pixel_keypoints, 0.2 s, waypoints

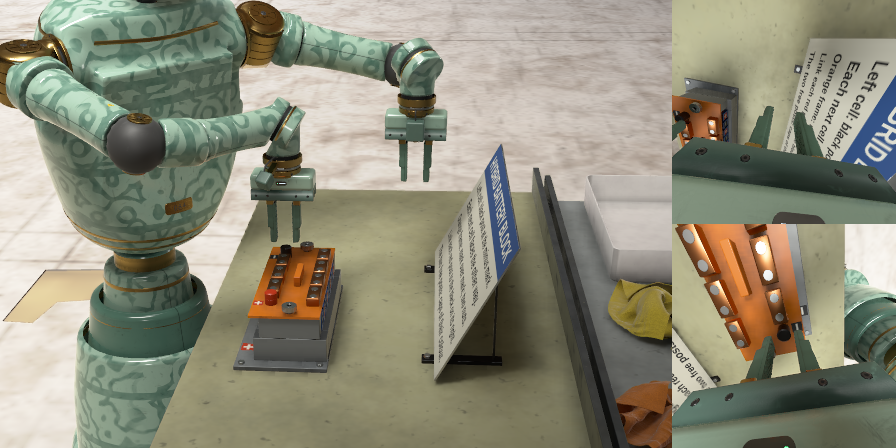R -92 19 1904, 2 93 38, -100 -2 10, 29. L 147 -92 1957, 1 93 38, 99 4 -11, 30. Base. Camera 875, -2 -93 -38

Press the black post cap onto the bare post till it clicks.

R446431502462523502435524502 L579332500 B500500500
